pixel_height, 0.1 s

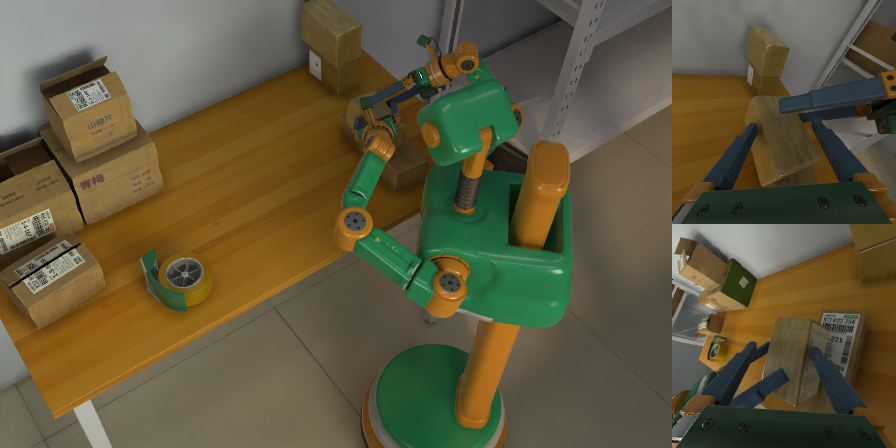R 144 1314 1437, -78 62 2, 52 63 58, 80. L 128 1325 1407, 3 41 91, 90 -41 16, 80. Camera 1513, 2 78 63, 100 -3 0

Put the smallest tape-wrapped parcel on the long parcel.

R393103192498504501500 L390113183502509499500
